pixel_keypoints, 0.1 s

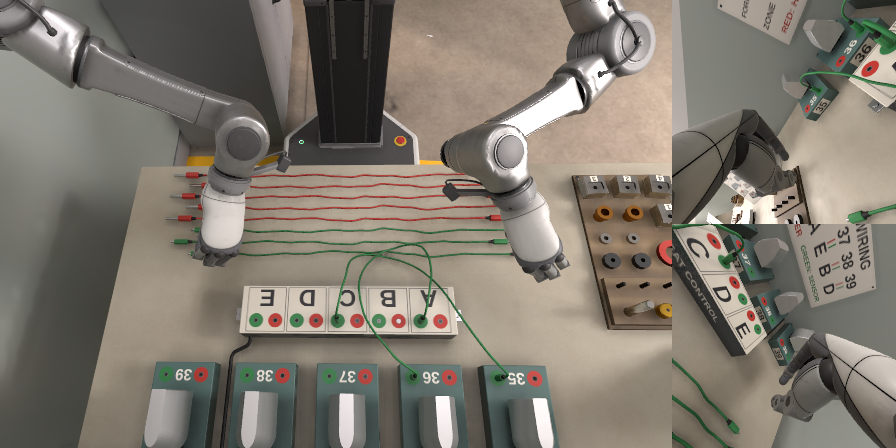R -219 43 757, -50 35 79, 7 93 -36, 8, tips 16 33 134, 17 68 135, 7 47 80, -11 43 71. L 348 65 726, 57 34 74, -14 -85 50, 8, tips 16 -33 135, 17 -68 135, 7 -47 80, -11 -43 71. Base. Camera 844, -4 -40 -92

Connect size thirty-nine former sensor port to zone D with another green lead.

R401500546370521526369539529t500500500i499501500m500500500r499500500 L670519542697538521701555526t500500500i500500500m500500500r500500499 B500500500
